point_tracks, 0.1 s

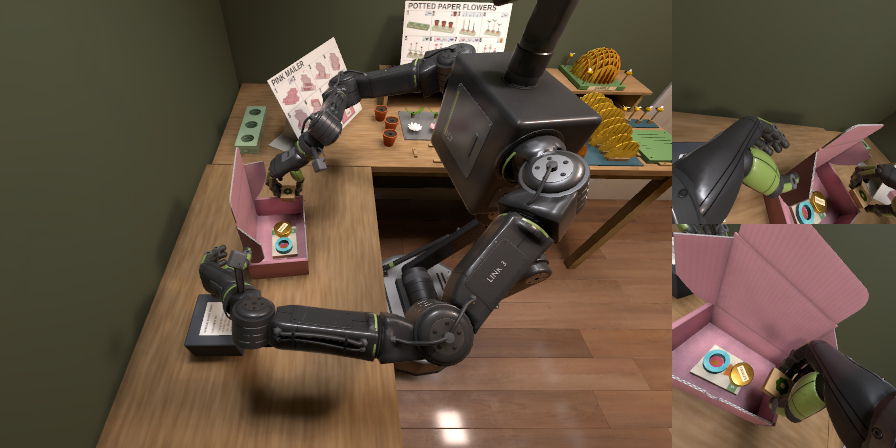R -137 -89 874, -5 62 78, -100 4 -9, 33, tips 15 19 125, 21 67 126, 4 67 125, -13 66 122, -28 63 109. L -220 60 680, 8 -43 90, 100 -1 -9, 39, tips 15 -20 124, 21 -73 125, 4 -75 125, -13 -76 121, -27 -78 109. Base. Camera 1533, 2 -63 -77
0: (281.9, 157.2, 0.780)
1: (295.2, 190.8, 0.876)
2: (275.9, 191.3, 0.871)
3: (0.015, 0.019, 0.125)
4: (0.021, 0.067, 0.126)
5: (0.004, 0.067, 0.125)
6: (-0.013, 0.066, 0.122)
7: (-0.028, 0.063, 0.109)
10: (208.6, 284.3, 0.572)
11: (246.2, 250.8, 0.677)
12: (220.1, 250.8, 0.683)
13: (0.015, -0.020, 0.124)
14: (0.021, -0.073, 0.125)
15: (0.004, -0.075, 0.125)
16: (-0.013, -0.076, 0.121)
17: (-0.027, -0.078, 0.109)
base: (0.000, 0.000, 0.000)

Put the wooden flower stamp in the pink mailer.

0: (276.5, 175.3, 0.752)
1: (287.8, 208.0, 0.848)
2: (273.3, 208.8, 0.843)
3: (0.014, 0.035, 0.122)
4: (0.021, 0.059, 0.123)
5: (0.004, 0.062, 0.124)
6: (-0.012, 0.065, 0.122)
7: (-0.028, 0.064, 0.109)
10: (208.2, 283.8, 0.573)
11: (246.1, 250.2, 0.678)
12: (218.6, 250.3, 0.683)
13: (0.015, -0.018, 0.124)
14: (0.021, -0.076, 0.125)
15: (0.004, -0.076, 0.126)
16: (-0.013, -0.077, 0.122)
